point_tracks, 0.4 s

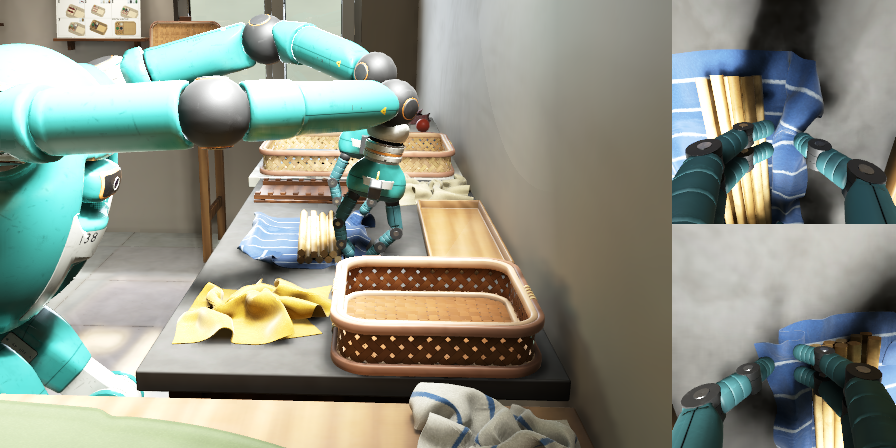R 40 40 1210, -20 94 28, -98 -21 -1, 17, tips 0 -18 145, 12 17 147, -12 17 146. L 34 -33 1368, -14 95 27, 99 15 -2, 18, tips 0 18 145, 12 -17 147, -12 -17 147. Base. Camera 391, 0 -96 -27
0: (376.8, 175.8, 1.177)
1: (371.5, 250.9, 1.210)
2: (348.6, 246.0, 1.210)
3: (0.000, -0.018, 0.145)
4: (0.012, 0.017, 0.147)
5: (-0.012, 0.017, 0.146)
10: (364.4, 138.5, 1.335)
11: (364.6, 206.2, 1.367)
12: (343.7, 203.0, 1.368)
13: (0.000, 0.018, 0.145)
14: (0.012, -0.017, 0.147)
15: (-0.012, -0.017, 0.147)
base: (0.000, 0.000, 0.000)

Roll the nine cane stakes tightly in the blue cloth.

0: (382.7, 177.7, 1.177)
1: (378.5, 252.9, 1.210)
2: (355.0, 248.2, 1.210)
3: (0.000, -0.019, 0.146)
4: (0.012, 0.016, 0.146)
5: (-0.012, 0.016, 0.146)
10: (364.9, 138.4, 1.335)
11: (365.2, 206.1, 1.367)
12: (344.2, 202.9, 1.368)
13: (0.000, 0.017, 0.145)
